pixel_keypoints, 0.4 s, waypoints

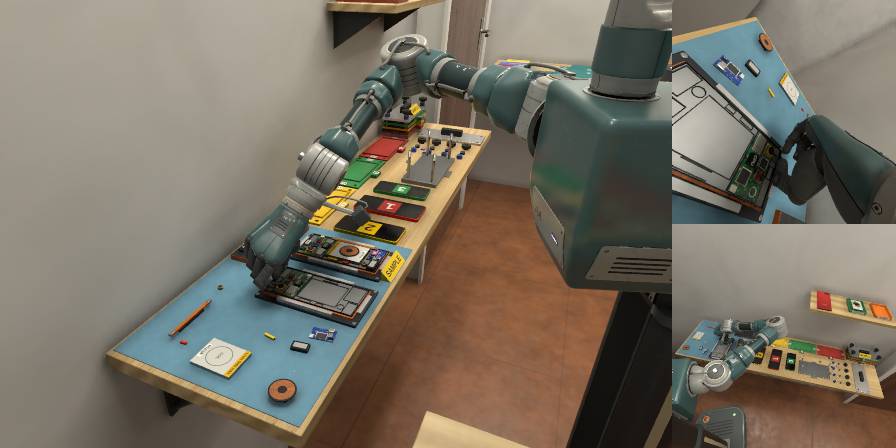R -121 103 862, -31 74 60, -48 43 -77, 2, tips 18 34 106, 19 58 108, 7 44 69, -10 42 60, -22 41 55. Base. Camera 1325, 0 -88 -48

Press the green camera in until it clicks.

R447510500434580498429588503t499503500i500498500m499500505r500499507l501498505 B500500500
